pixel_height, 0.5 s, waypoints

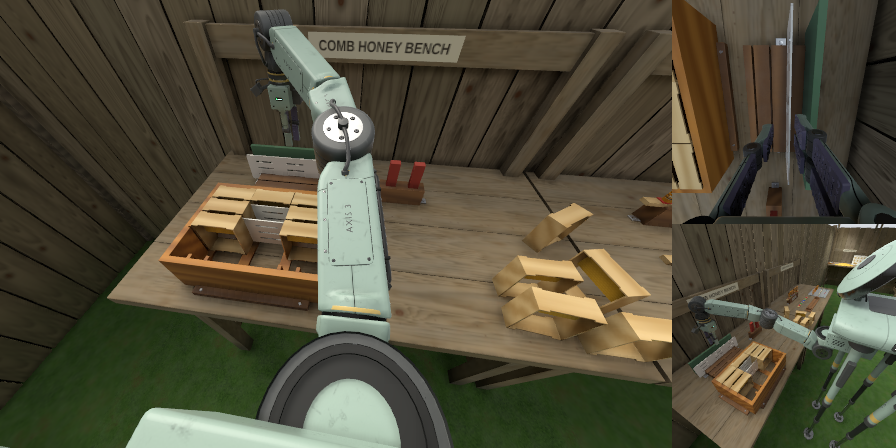R -138 336 646, -1 100 -1, 14 1 99, 26. Base. Head 8 49. Camera 519, 0 75 66, 100 0 0

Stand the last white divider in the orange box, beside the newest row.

R292151126501500499500 B500500500
